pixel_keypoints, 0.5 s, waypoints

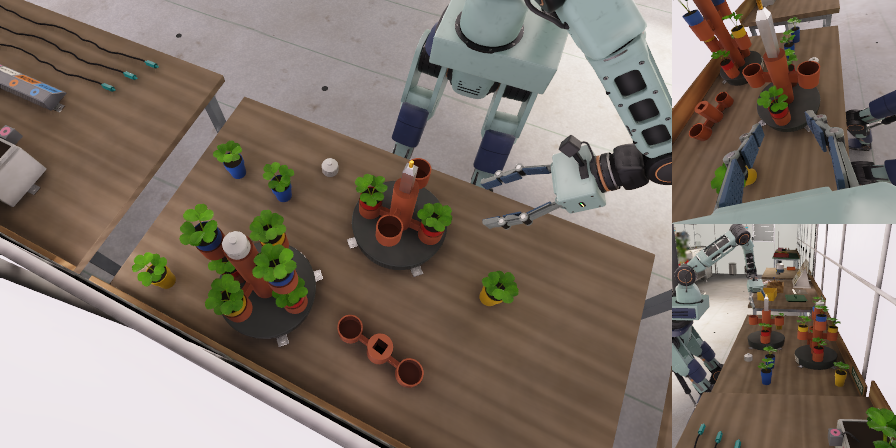R 309 -44 842, -72 21 66, 9 -91 40, 75. Base. Camera 949, -5 -41 -91

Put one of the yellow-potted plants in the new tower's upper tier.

R759496566714574523687513521 B500500500
